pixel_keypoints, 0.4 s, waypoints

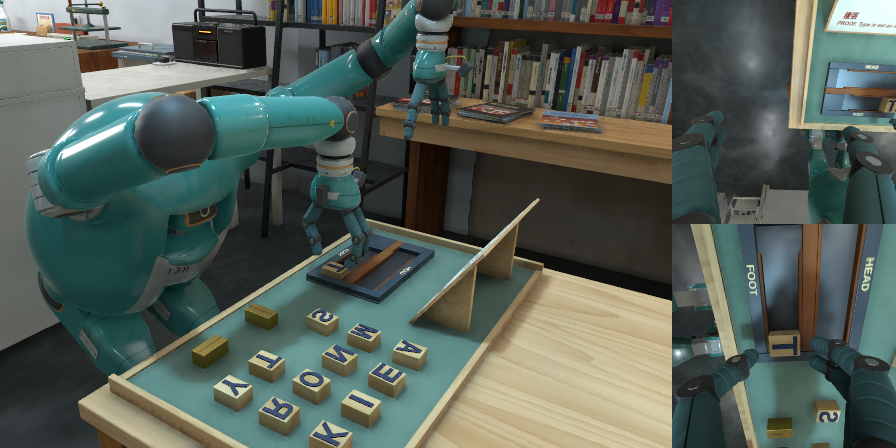R -2 50 1012, 0 92 38, 84 21 -50, 56, tips 0 -37 145, 12 36 147, -12 36 147. L 181 -200 1172, -1 92 39, -55 32 -77, 126, tips 0 75 145, 12 -74 147, -12 -74 147. Base. Camera 1242, 1 -92 -39

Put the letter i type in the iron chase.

R502455434481548440522567435t500498500i500502500m500501500 L593260500 B500500500
